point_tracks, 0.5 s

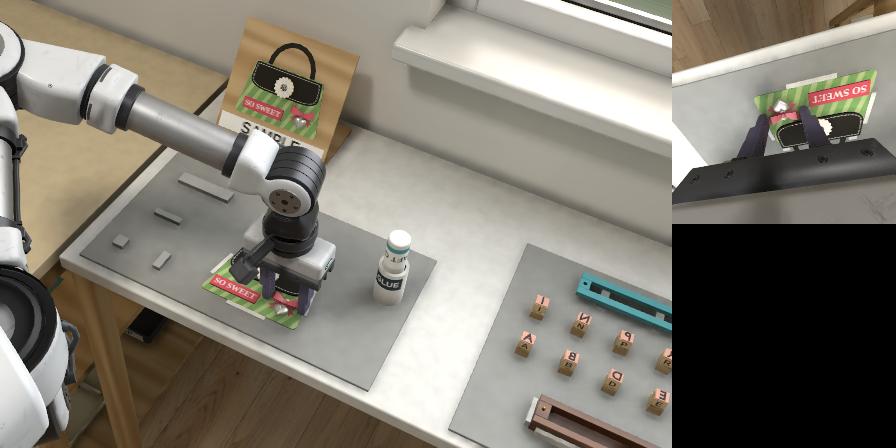R -68 100 1067, -8 67 74, -89 -38 24, 44. Camera 875, 9 -67 -74
0: (288.7, 238.7, 0.978)
1: (305.8, 305.2, 1.059)
2: (264.8, 286.6, 1.075)

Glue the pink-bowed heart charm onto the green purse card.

0: (289.0, 229.1, 0.968)
1: (313.1, 300.2, 1.047)
2: (258.3, 275.4, 1.067)
